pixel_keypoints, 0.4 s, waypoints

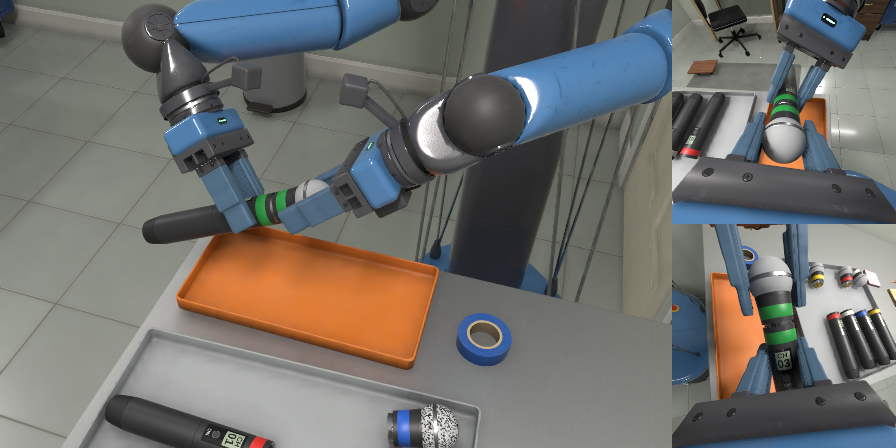R -98 -10 746, 46 88 7, -34 25 -91, 35. L -37 -19 723, -80 38 47, 27 -48 84, 47. Camera 645, 0 -71 -70

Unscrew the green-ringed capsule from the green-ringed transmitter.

R364345499423478494405492506 L558427478467431472470506529
